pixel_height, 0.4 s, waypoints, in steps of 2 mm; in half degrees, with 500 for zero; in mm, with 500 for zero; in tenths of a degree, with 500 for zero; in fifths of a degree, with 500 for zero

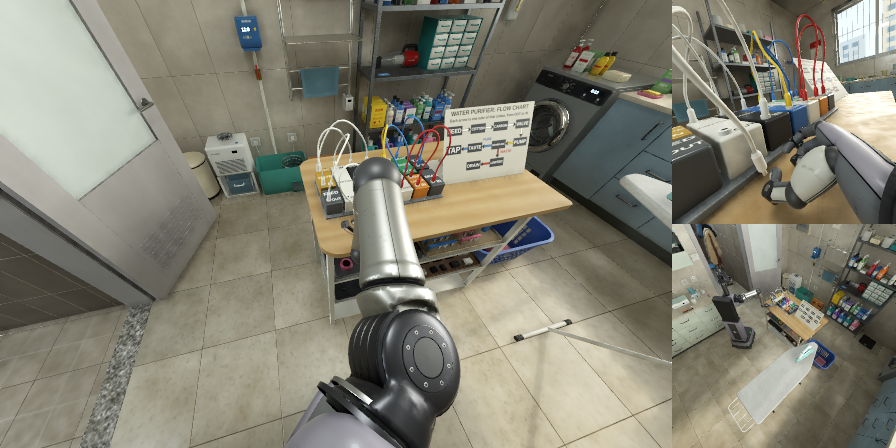R 87 597 577, -38 44 82, 84 -21 50, 14, tips 14 21 90, 14 58 92, 6 36 62, -8 34 55. Base. Head -55 48. Camera 1384, 0 74 67, 100 0 0

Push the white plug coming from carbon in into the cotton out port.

R353209394500500500500t500500500i500500500m500500500r500500499 B500500500 E500500
